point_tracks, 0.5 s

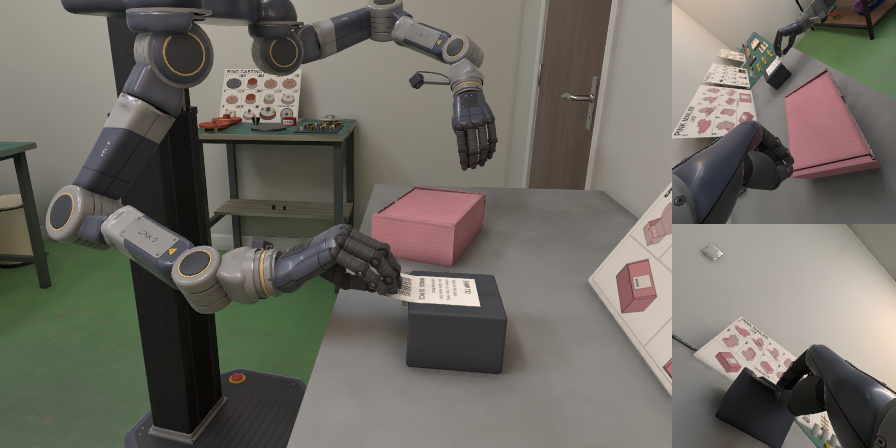R 66 72 652, 88 48 2, 45 -82 -34, 0, tips 14 42 123, 18 53 125, 4 54 125, -13 52 122, -27 51 109. L 267 -125 1060, 15 94 30, 15 -32 94, 0, tips 15 -42 124, 21 -52 126, 4 -50 125, -13 -51 122, -28 -53 109. Base. Camera 1158, -1 -95 -32
0: (303.6, 235.3, 0.650)
1: (384.3, 287.1, 0.656)
2: (392.1, 274.6, 0.649)
3: (0.014, 0.042, 0.123)
4: (0.018, 0.053, 0.125)
5: (0.004, 0.054, 0.125)
6: (-0.013, 0.052, 0.122)
7: (-0.027, 0.051, 0.109)
10: (461.8, 101.6, 1.025)
11: (465.8, 160.4, 1.069)
12: (466.6, 162.4, 1.051)
13: (0.015, -0.042, 0.124)
14: (0.021, -0.052, 0.126)
15: (0.004, -0.050, 0.125)
16: (-0.013, -0.051, 0.122)
17: (-0.028, -0.053, 0.109)
base: (0.000, 0.000, 0.000)

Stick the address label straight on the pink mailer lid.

0: (300.1, 192.4, 0.633)
1: (382.5, 246.6, 0.638)
2: (390.6, 233.4, 0.631)
3: (0.018, 0.067, 0.111)
4: (0.019, 0.037, 0.118)
5: (0.005, 0.047, 0.121)
6: (-0.012, 0.047, 0.120)
7: (-0.027, 0.052, 0.109)
10: (461.8, 101.6, 1.024)
11: (465.8, 160.5, 1.069)
12: (466.6, 162.5, 1.050)
13: (0.015, -0.046, 0.123)
14: (0.021, -0.050, 0.125)
15: (0.004, -0.049, 0.124)
